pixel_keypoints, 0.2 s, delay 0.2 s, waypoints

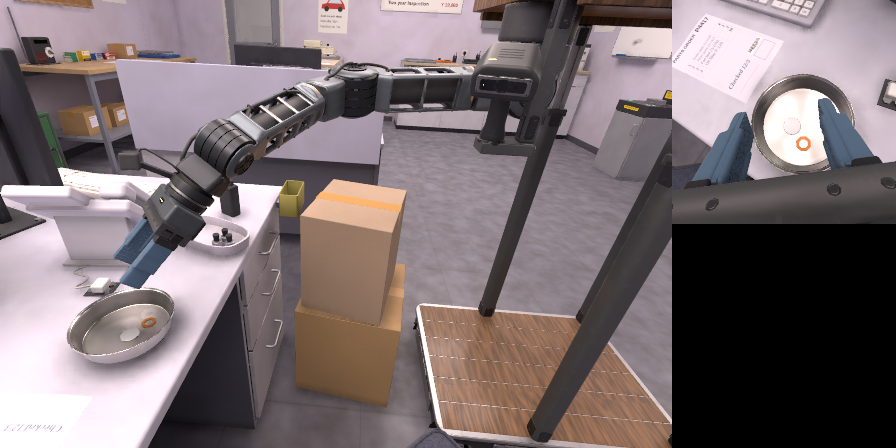R -305 62 504, -62 79 -5, -58 -41 70, 61. Camera 452, 4 -88 -48

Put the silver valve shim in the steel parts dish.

R347451492304577467291521514
